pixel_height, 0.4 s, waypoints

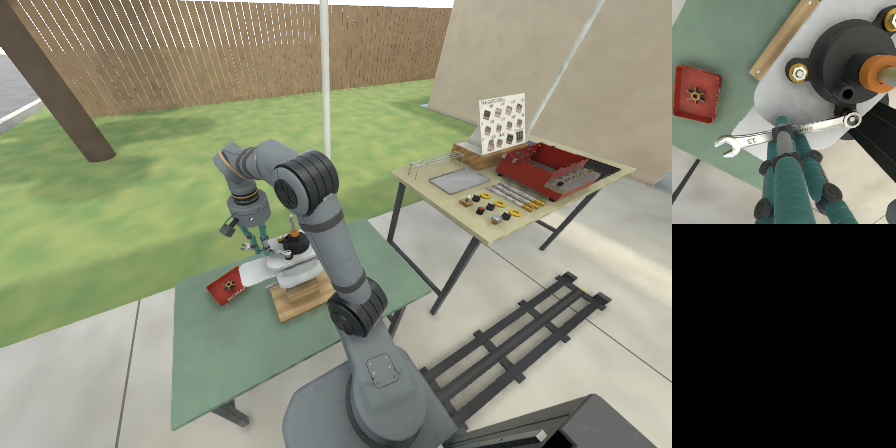R -232 537 477, 0 100 0, 95 0 32, 21. Base. Camera 864, 0 67 74, 100 0 0

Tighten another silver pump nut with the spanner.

R260246345500489500479 B500500500
